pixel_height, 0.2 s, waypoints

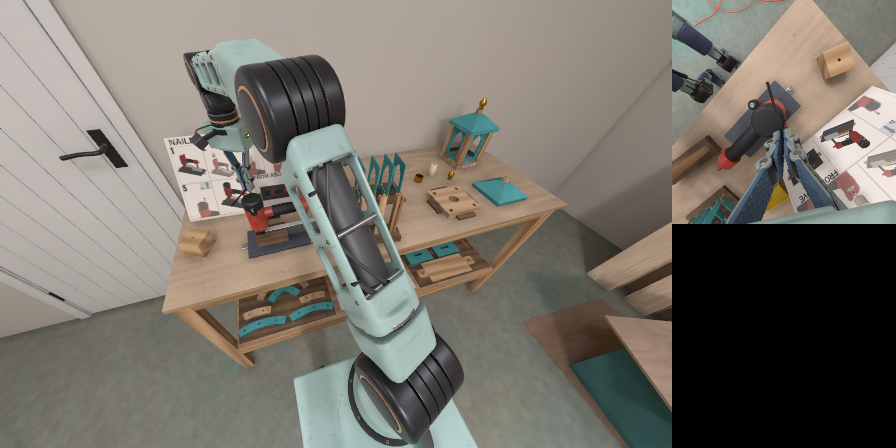R -260 394 537, -1 100 0, -97 -1 24, 3. Base. Camera 618, 0 72 69, 100 0 0

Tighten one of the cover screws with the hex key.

R246184223500558499497 B500500500
